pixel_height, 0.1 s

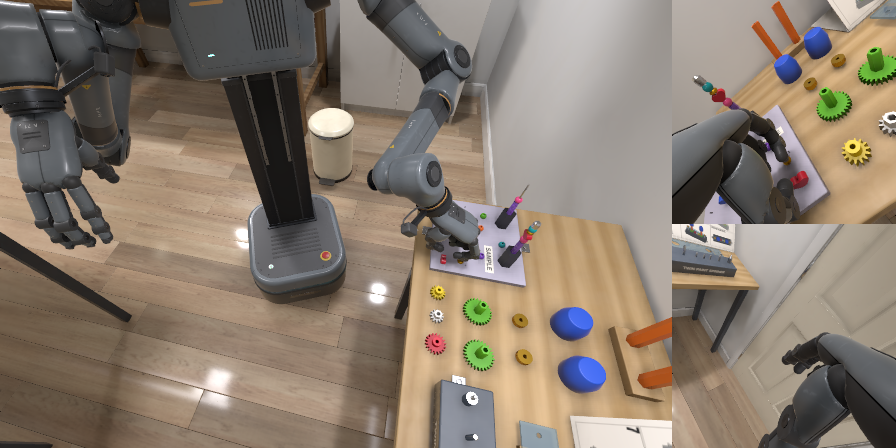R -355 361 299, 0 100 0, 21 0 -98, 96, tips 17 -13 122, 29 106 124, 6 107 125, -18 107 121. L 229 593 346, 0 100 1, -97 0 25, 9, tips 17 -29 107, 26 -64 109, 6 -44 75, -13 -41 66. Base. Camera 639, -2 81 58, 100 2 0

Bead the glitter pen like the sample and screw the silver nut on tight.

R103204278 L446253038500500500499t500500500i500500500m500500500r500500500 B500500500
